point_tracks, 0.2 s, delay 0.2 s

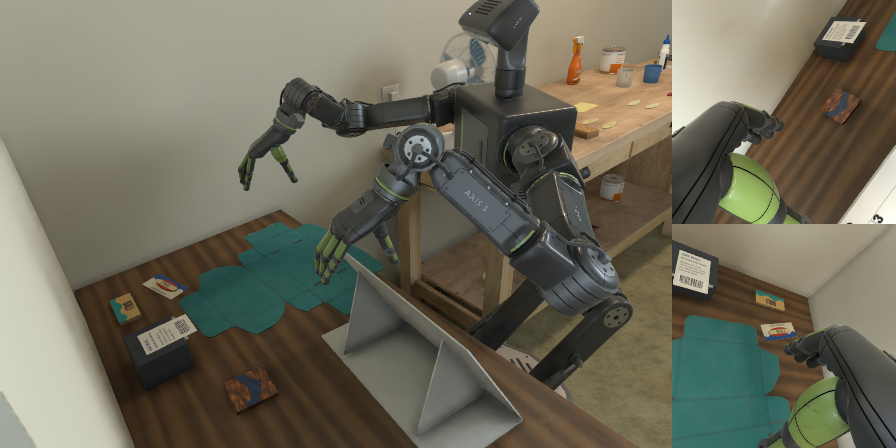R -162 -103 1171, 10 87 49, -99 14 -6, 96, tips 15 -12 123, 21 106 124, 4 106 125, -13 107 122, -28 104 102. L 38 66 790, 11 86 50, 98 -16 7, 96, tips 15 12 123, 21 -105 124, 4 -106 125, -13 -107 122, -28 -104 102. Base. Camera 778, -10 -87 -49
0: (260.5, 134.2, 1.112)
1: (292.4, 177.6, 1.175)
2: (245.4, 184.2, 1.168)
3: (0.015, -0.012, 0.123)
4: (0.021, 0.106, 0.124)
5: (0.004, 0.106, 0.125)
6: (-0.013, 0.107, 0.122)
7: (-0.028, 0.104, 0.102)
10: (351.4, 198.6, 0.731)
11: (392.0, 256.9, 0.794)
12: (323.4, 268.6, 0.786)
13: (0.015, 0.012, 0.123)
14: (0.021, -0.105, 0.124)
15: (0.004, -0.106, 0.125)
16: (-0.013, -0.107, 0.122)
17: (-0.028, -0.104, 0.102)
base: (0.000, 0.000, 0.000)

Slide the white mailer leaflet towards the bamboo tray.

0: (259.6, 134.8, 1.113)
1: (291.6, 178.1, 1.176)
2: (244.7, 184.7, 1.169)
10: (336.2, 199.8, 0.765)
11: (376.7, 243.3, 0.841)
12: (335.3, 266.4, 0.825)
13: (0.015, -0.009, 0.124)
14: (0.021, -0.085, 0.126)
15: (0.004, -0.085, 0.125)
16: (-0.012, -0.086, 0.122)
17: (-0.027, -0.090, 0.109)
base: (0.000, 0.000, -0.001)
